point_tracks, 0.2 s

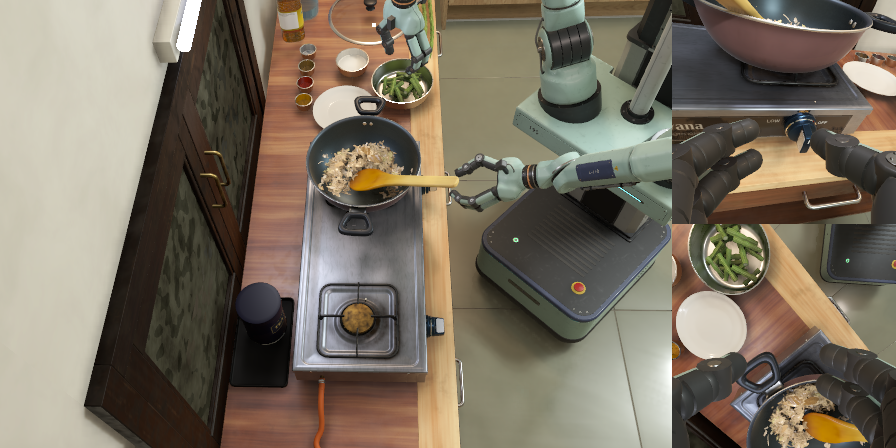R 172 -435 1709, 6 53 84, 68 60 -43, 64, tips 0 -45 177, 15 41 178, -15 41 178. L 329 -104 1731, -80 6 60, 16 -93 32, 44, tips 0 35 177, 15 -31 178, -15 -31 178. Camera 2325, -6 -53 -84
0: (402.2, 19.0, 1.608)
1: (389.6, 47.8, 1.727)
2: (412.9, 63.7, 1.691)
3: (0.000, -0.045, 0.177)
4: (0.015, 0.041, 0.178)
5: (-0.015, 0.041, 0.178)
10: (503.6, 178.8, 1.660)
11: (461.4, 172.5, 1.742)
12: (458.9, 194.8, 1.721)
13: (0.000, 0.035, 0.177)
14: (0.015, -0.031, 0.178)
15: (-0.015, -0.031, 0.178)

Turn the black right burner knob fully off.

0: (402.3, 19.1, 1.607)
1: (389.3, 47.7, 1.727)
2: (413.4, 64.1, 1.690)
4: (0.015, 0.044, 0.178)
5: (-0.015, 0.044, 0.178)
10: (502.8, 181.2, 1.708)
11: (460.2, 173.6, 1.782)
12: (457.2, 194.7, 1.757)
13: (0.000, 0.034, 0.177)
14: (0.015, -0.032, 0.177)
15: (-0.015, -0.032, 0.177)
